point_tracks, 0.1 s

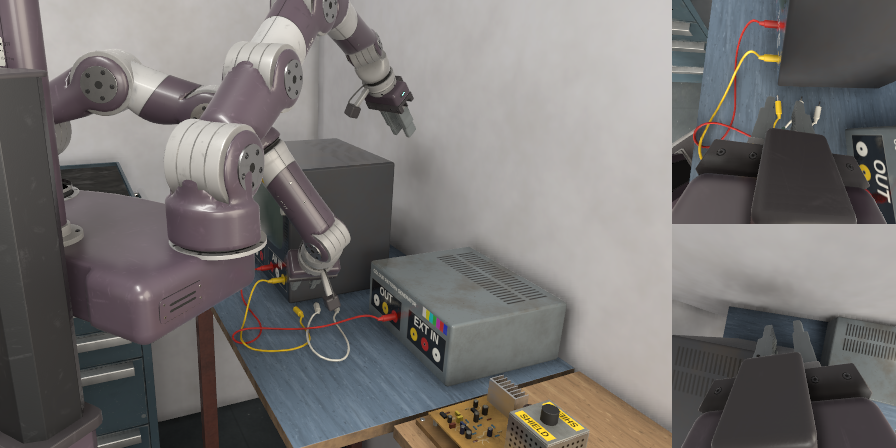R 151 -215 1308, 43 60 67, 70 25 -67, 27. L -67 116 1186, -23 41 88, 96 -6 27, 27. Base. Camera 585, 3 -95 -33
0: (381.9, 86.5, 1.227)
1: (394.2, 125.8, 1.324)
2: (410.3, 128.7, 1.292)
10: (313.6, 259.1, 1.080)
11: (313.3, 279.1, 1.192)
12: (290.8, 281.1, 1.179)
base: (0.000, 0.000, 0.000)

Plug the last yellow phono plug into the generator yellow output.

0: (381.9, 86.6, 1.227)
1: (394.2, 125.9, 1.324)
2: (410.4, 128.7, 1.292)
10: (311.8, 268.8, 1.095)
11: (311.2, 287.7, 1.207)
12: (289.0, 289.8, 1.194)
